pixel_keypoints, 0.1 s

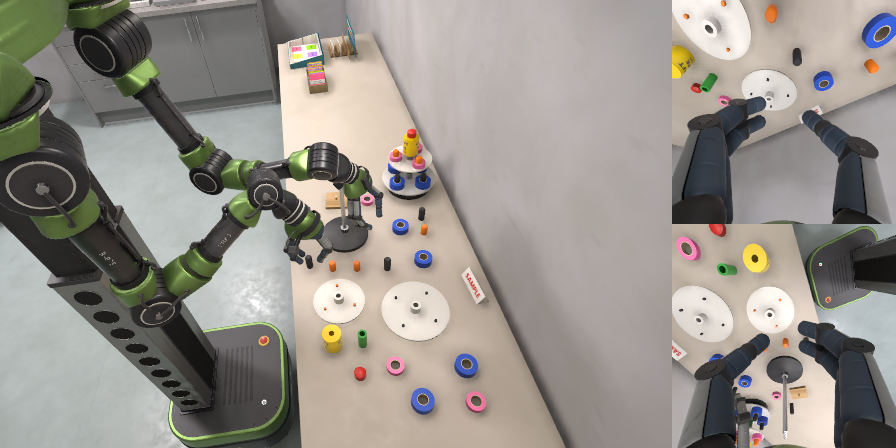R -64 82 997, 8 67 73, -98 -7 17, 31, tips 0 -25 146, 12 24 147, -12 24 146. L 101 -15 1117, 38 80 45, 66 -58 47, 40, tips 0 29 145, 12 -28 146, -12 -28 146. Base. Camera 1044, -7 -68 -73

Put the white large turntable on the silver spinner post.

R467501503485551502463547503t500500500i500500500m500499500 L519437502542482503527502500t500500500i500500500m500500500 B500500500
